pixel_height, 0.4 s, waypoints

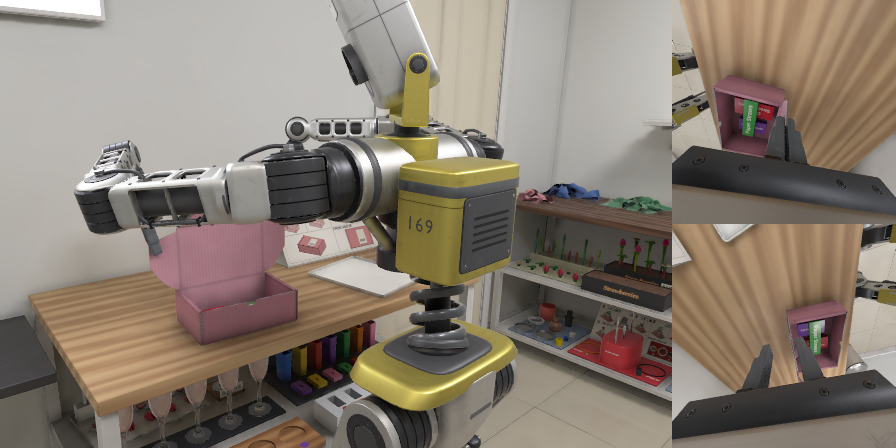R -135 281 1271, -20 97 -16, 60 -1 -80, 33. L -391 324 1075, 21 97 15, -61 1 80, 2. Base. Camera 505, 0 24 97, 100 -1 0

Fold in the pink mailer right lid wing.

R279227184501504500500 L154248180500500500498 B500500500
